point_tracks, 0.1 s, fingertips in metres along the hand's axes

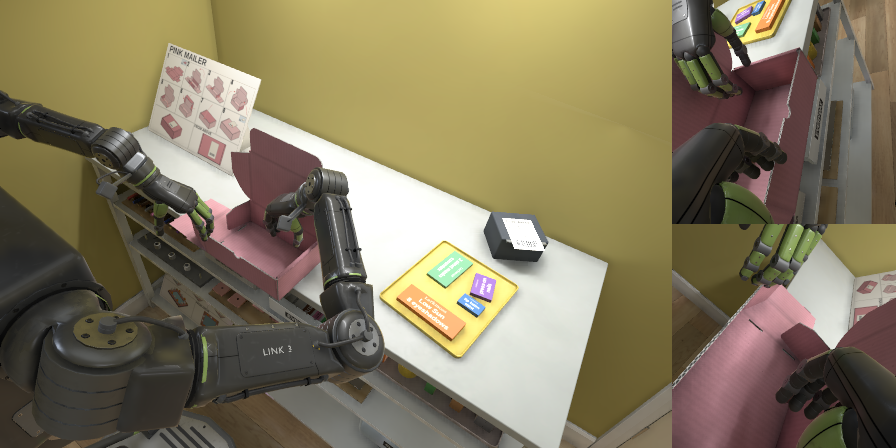R -116 29 916, -2 69 73, -81 -43 38, 48, tips 15 16 124, 21 78 125, 4 79 125, -13 79 121, -27 82 110. L -345 20 901, -10 76 64, -99 -8 -6, 85, tips 15 2 125, 21 -97 126, 4 -99 125, -12 -98 122, -28 -98 106. Base. Camera 1565, 7 -74 -67
0: (280.3, 197.0, 0.829)
1: (295.7, 242.3, 0.903)
2: (273.0, 229.1, 0.929)
3 thumb: (0.015, 0.016, 0.124)
4 index: (0.021, 0.078, 0.125)
5 middle: (0.004, 0.079, 0.125)
6 ring: (-0.013, 0.079, 0.121)
7 little: (-0.027, 0.082, 0.110)
10: (172.9, 188.1, 0.824)
11: (157.5, 229.8, 0.898)
12: (205.1, 233.6, 0.904)
13 thumb: (0.015, 0.002, 0.125)
14 index: (0.021, -0.097, 0.126)
15 middle: (0.004, -0.099, 0.125)
16 ring: (-0.012, -0.098, 0.122)
17 little: (-0.028, -0.098, 0.106)
base: (0.000, 0.000, 0.000)

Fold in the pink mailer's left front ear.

0: (274.5, 199.4, 0.845)
1: (290.8, 244.2, 0.918)
2: (267.4, 230.6, 0.946)
3 thumb: (0.015, 0.013, 0.124)
4 index: (0.021, 0.080, 0.125)
5 middle: (0.004, 0.081, 0.125)
6 ring: (-0.013, 0.081, 0.121)
7 little: (-0.027, 0.083, 0.110)
10: (149.7, 188.8, 0.833)
11: (139.7, 230.9, 0.908)
12: (184.4, 234.3, 0.908)
13 thumb: (0.015, 0.001, 0.124)
14 index: (0.021, -0.094, 0.125)
15 middle: (0.004, -0.094, 0.125)
16 ring: (-0.012, -0.094, 0.122)
17 little: (-0.027, -0.095, 0.107)
